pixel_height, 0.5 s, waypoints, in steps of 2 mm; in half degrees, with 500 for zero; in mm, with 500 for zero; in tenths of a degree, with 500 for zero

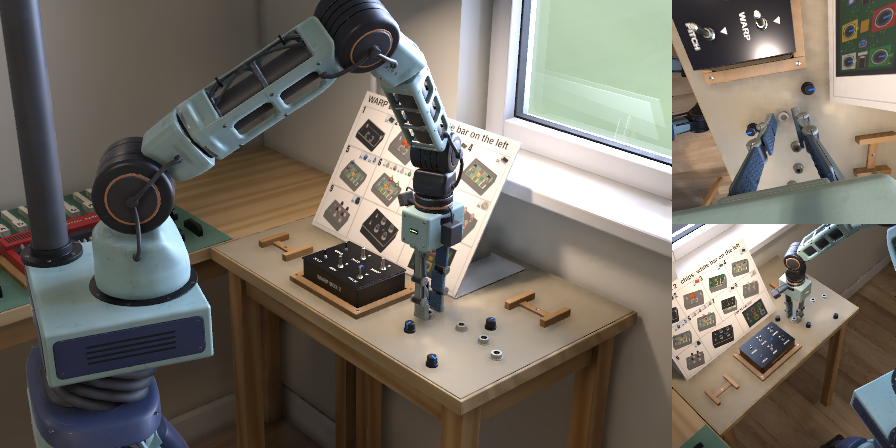R 159 820 1512, 0 100 1, 71 -1 71, 29. Base. Camera 1650, 0 41 91, 100 0 0

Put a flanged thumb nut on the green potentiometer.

R428303414500500500480 B500500500
